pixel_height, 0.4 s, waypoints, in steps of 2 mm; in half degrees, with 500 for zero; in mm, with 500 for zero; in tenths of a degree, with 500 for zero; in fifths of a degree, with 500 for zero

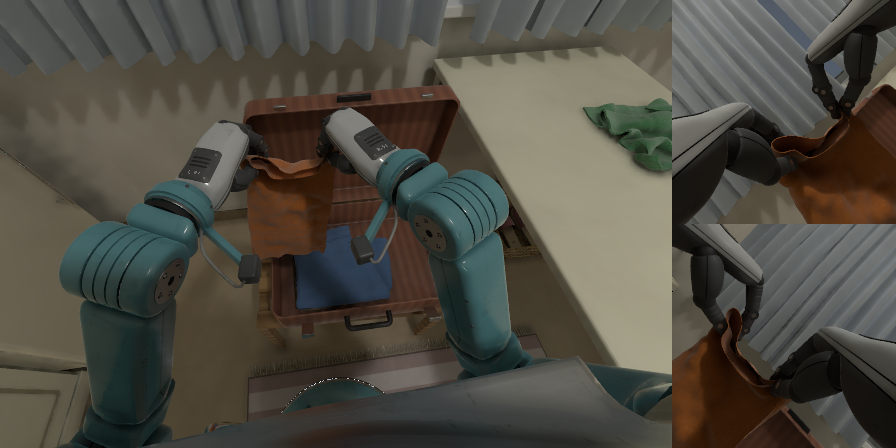R -14 300 314, -38 75 55, -41 -67 62, 0, tips 13 41 125, 21 49 125, 5 52 125. L -115 298 295, 14 74 65, -16 67 -73, 0, tips 16 -42 123, 22 -55 125, 5 -53 124. Base. Head -10 58. Camera 1252, 0 85 53, 100 0 0

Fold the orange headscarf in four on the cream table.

R328156472499500499500t508541477i497473485m500488493 L260164472499500500500t504467482i497525487m500510495 B500500500 E500500
